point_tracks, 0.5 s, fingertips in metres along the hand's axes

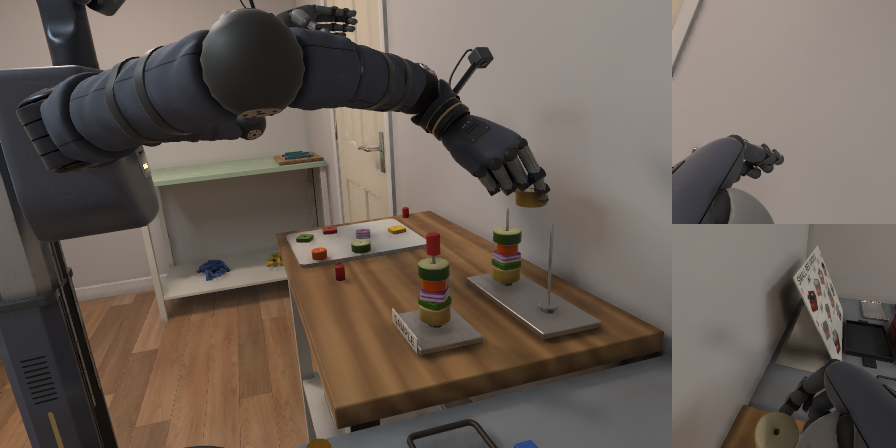R 270 -47 600, 63 72 30, 19 23 -95, 24, tips 15 19 124, 14 71 126, 6 45 62, -10 42 56, -22 42 51. L 6 -419 904, 88 33 -33, -47 60 -64, 96, tips 15 12 123, 21 -106 124, 4 -106 125, -13 -107 122, -28 -104 102. Camera 324, -9 -96 -28
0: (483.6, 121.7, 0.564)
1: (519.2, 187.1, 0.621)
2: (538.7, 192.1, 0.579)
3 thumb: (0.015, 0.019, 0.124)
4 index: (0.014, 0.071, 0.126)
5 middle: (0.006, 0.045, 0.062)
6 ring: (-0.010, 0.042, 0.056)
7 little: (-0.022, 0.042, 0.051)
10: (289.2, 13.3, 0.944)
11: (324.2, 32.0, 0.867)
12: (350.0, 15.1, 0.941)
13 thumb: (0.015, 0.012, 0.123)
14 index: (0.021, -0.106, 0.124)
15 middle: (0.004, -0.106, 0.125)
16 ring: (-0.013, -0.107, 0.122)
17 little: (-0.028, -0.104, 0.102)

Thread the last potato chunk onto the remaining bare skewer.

0: (502.9, 133.5, 0.533)
1: (544.3, 202.2, 0.580)
2: (558.2, 206.4, 0.553)
3 thumb: (0.016, 0.031, 0.122)
4 index: (0.016, 0.060, 0.123)
5 middle: (0.006, 0.044, 0.063)
7 little: (-0.021, 0.041, 0.051)
10: (289.2, 13.4, 0.944)
11: (324.2, 32.1, 0.867)
12: (350.0, 15.1, 0.942)
